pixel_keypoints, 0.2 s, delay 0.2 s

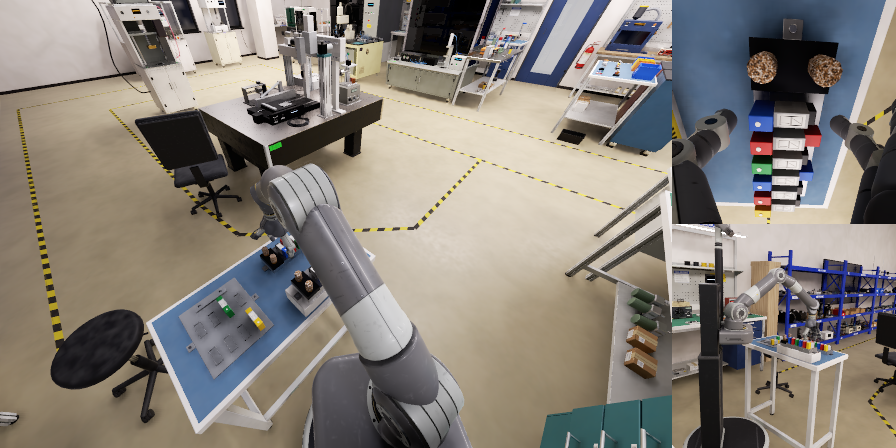R -230 90 940, 0 69 72, -73 -49 47, 103, tips 0 -64 176, 30 114 166, 0 63 179, -30 110 168. Base. Camera 809, 0 -70 -72

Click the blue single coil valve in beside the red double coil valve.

R435477430452525431431499442t500495500i500510491m500504500r500514490 B500500500
